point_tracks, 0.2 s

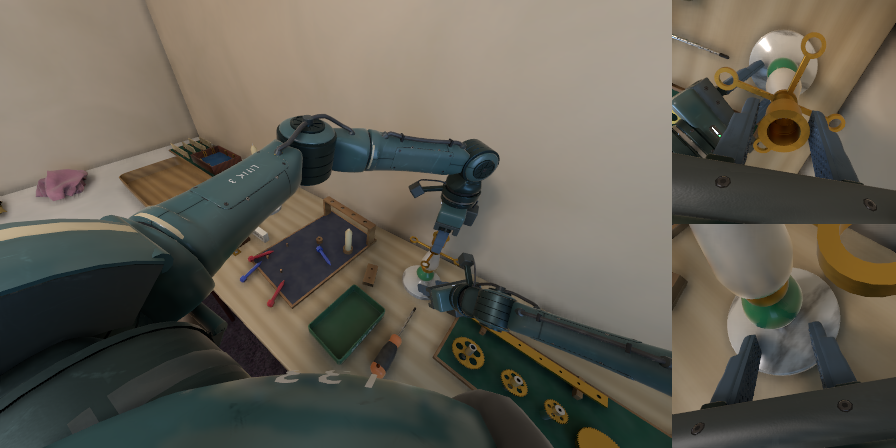R 259 171 624, -16 7 98, 98 -14 17, 44. L 250 40 552, 1 74 67, 49 -59 65, 43. Base. Head 32 42. Camera 577, 0 -74 -67
0: (460.4, 296.5, 0.506)
1: (419.1, 287.8, 0.618)
2: (440.2, 283.4, 0.629)
10: (455.5, 199.4, 0.472)
11: (440.8, 231.7, 0.572)
12: (435.6, 248.3, 0.532)
base: (0.000, 0.000, 0.000)
head: (0.565, 0.733)

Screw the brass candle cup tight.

0: (459.1, 298.1, 0.510)
1: (418.5, 289.8, 0.623)
2: (439.5, 285.4, 0.633)
10: (455.0, 199.3, 0.474)
11: (434.3, 230.7, 0.577)
12: (442.0, 249.5, 0.530)
